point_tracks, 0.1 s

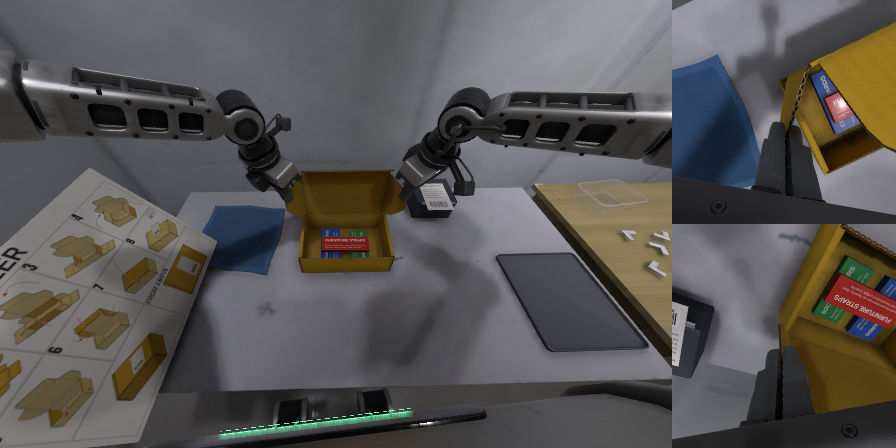R 163 -69 523, -15 45 88, -79 48 -38, 2. L -115 -65 521, 15 45 88, 80 47 -38, 2. Base. Head -5 50. Camera 544, 0 -64 -77
0: (431.9, 156.6, 0.417)
1: (407.9, 191.3, 0.527)
2: (401.6, 195.4, 0.518)
10: (263.6, 158.5, 0.416)
11: (289.1, 196.9, 0.517)
12: (282.4, 192.9, 0.526)
base: (0.000, 0.000, 0.000)
head: (-0.092, 0.880)

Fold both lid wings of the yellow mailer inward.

0: (420.1, 166.8, 0.407)
1: (402.0, 198.4, 0.519)
2: (394.1, 200.5, 0.515)
10: (276.5, 168.3, 0.405)
11: (296.9, 201.6, 0.513)
12: (288.9, 199.8, 0.517)
head: (-0.091, 0.878)
